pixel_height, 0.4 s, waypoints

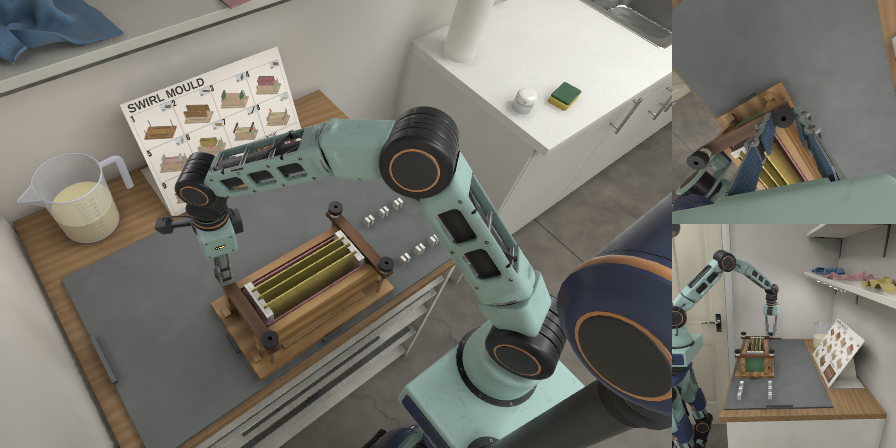R -163 888 502, 1 100 0, -39 0 92, 32. Base. Camera 1052, 6 82 57, 100 -8 0

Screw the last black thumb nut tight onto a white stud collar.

R222267165501601501468
